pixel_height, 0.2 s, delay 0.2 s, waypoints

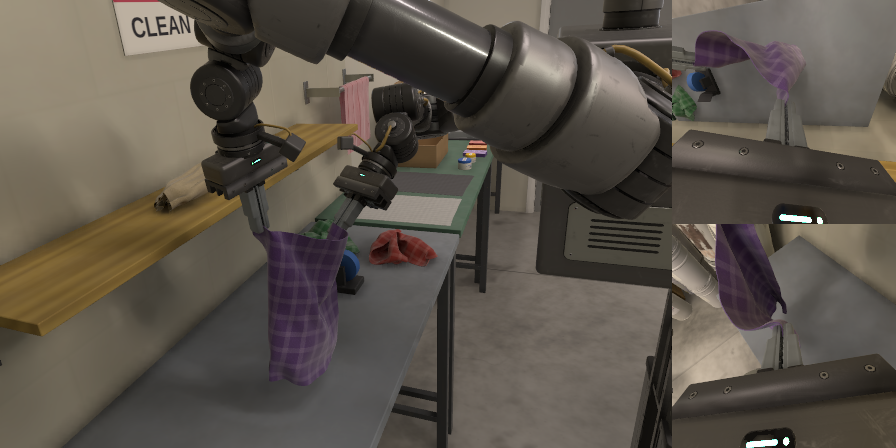R -25 353 821, -59 65 -48, -64 -1 77, 2. L -136 273 686, 3 98 19, -66 16 -74, 2. Base. Camera 637, -3 38 92, 100 8 0

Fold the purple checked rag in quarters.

R348219295509494489498 L269231344510500494498 B500500501
